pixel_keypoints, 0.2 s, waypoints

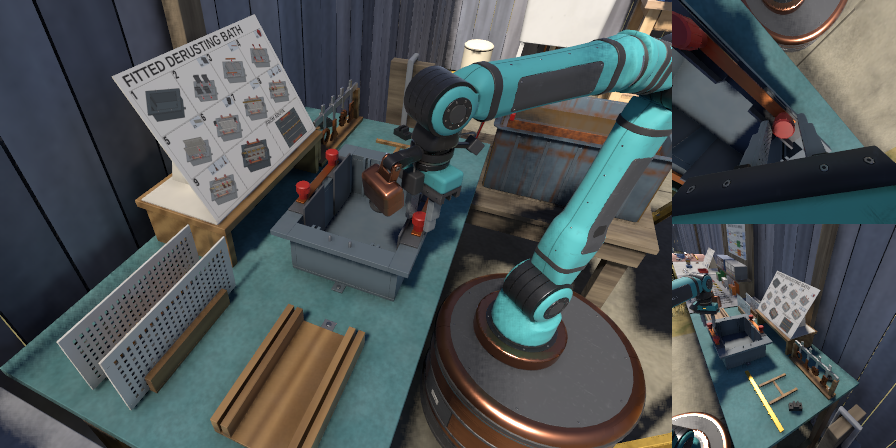R 154 -12 759, 0 76 65, 58 53 -62, 37. Base. Camera 639, 0 -76 -65

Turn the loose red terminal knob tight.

R592405500568490475598487526 B499500500
